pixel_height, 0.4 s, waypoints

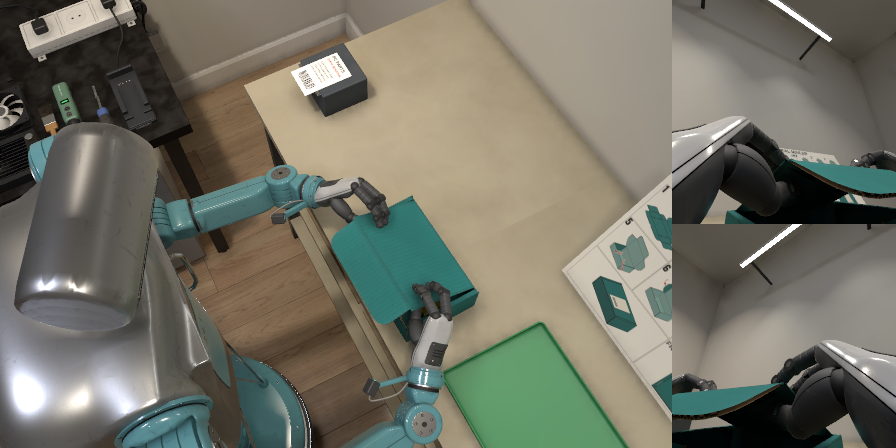R 88 1095 432, -15 24 96, 54 -79 28, 2, tips 13 35 123, 27 49 122, 3 56 124. L 17 1095 568, 70 24 -67, -55 79 -28, 1, tips 12 -35 123, 20 -49 122, 7 -53 124. Base. Camera 1209, -5 89 46, 100 6 0

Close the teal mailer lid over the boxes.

R425291132486491506503t499498500i499502500m498503500 L376215132504508514503t500501500i500497500m501498500 B500500500
